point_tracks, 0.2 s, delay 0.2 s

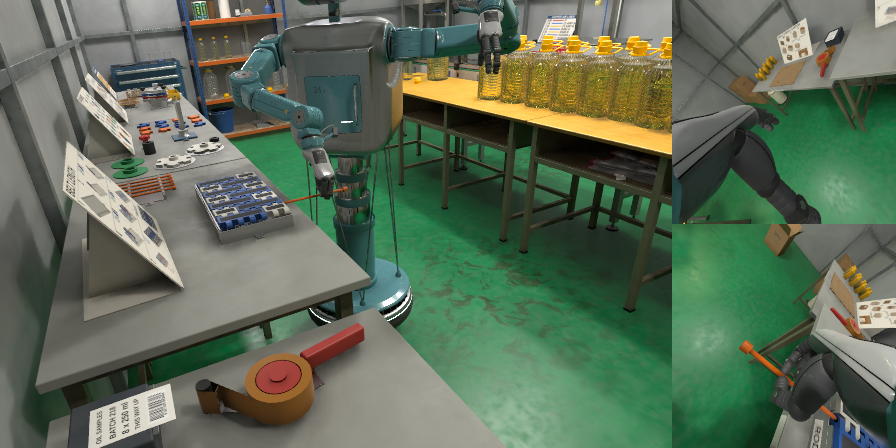R -35 -74 1273, -4 83 55, 36 53 -77, 0, tips 17 36 106, 19 54 107, 6 44 68. L 387 -404 1174, 7 90 44, 10 -44 89, 96, tips 15 26 116, 21 -120 116, 4 -119 117. Base. Camera 1365, -8 -90 -43
0: (323.6, 157.6, 1.207)
1: (321.2, 194.8, 1.281)
2: (323.6, 198.2, 1.266)
3: (0.017, 0.036, 0.106)
4: (0.019, 0.054, 0.107)
5: (0.006, 0.044, 0.068)
10: (487.7, 16.3, 1.121)
11: (480.2, 64.2, 1.225)
12: (488.8, 70.2, 1.122)
13: (0.015, 0.026, 0.116)
14: (0.021, -0.120, 0.116)
15: (0.004, -0.119, 0.117)
base: (0.000, 0.000, 0.000)

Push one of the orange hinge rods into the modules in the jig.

0: (320.5, 158.1, 1.203)
1: (318.3, 195.3, 1.277)
2: (320.6, 198.8, 1.262)
3: (0.017, 0.038, 0.105)
4: (0.020, 0.052, 0.106)
5: (0.006, 0.044, 0.067)
10: (487.7, 16.2, 1.121)
11: (480.3, 64.2, 1.225)
12: (488.7, 70.2, 1.122)
13: (0.014, 0.026, 0.116)
